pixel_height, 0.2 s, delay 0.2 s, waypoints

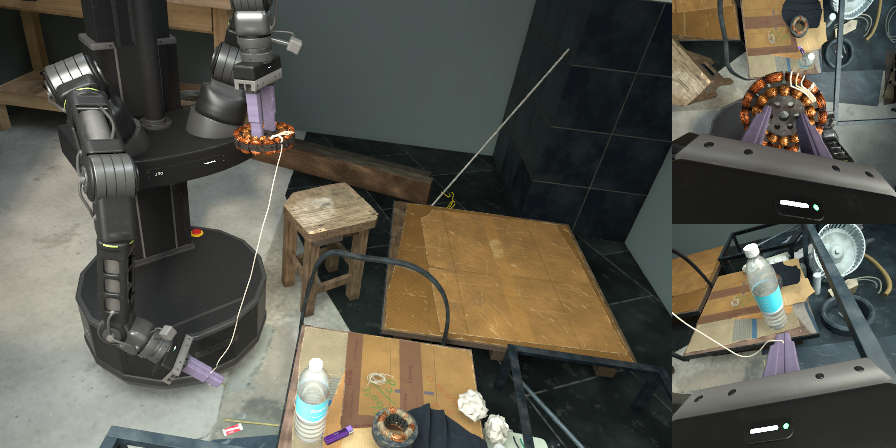R -196 987 813, 81 58 -3, -3 0 -100, 0. L -116 431 1022, 11 99 -4, -38 0 -92, 42. Camera 1212, 5 54 84, 100 -9 0

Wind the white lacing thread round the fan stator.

R191387286500500499500 L281139745503496507515
